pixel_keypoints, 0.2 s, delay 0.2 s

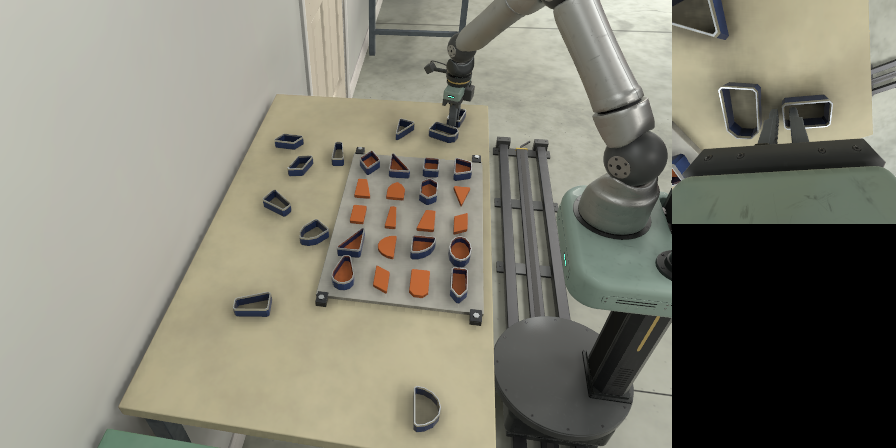R 344 -305 1583, 5 72 69, 45 -63 63, 15. Base. Camera 915, -5 -72 -69

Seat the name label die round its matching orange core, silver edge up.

R620288500615346503617341497
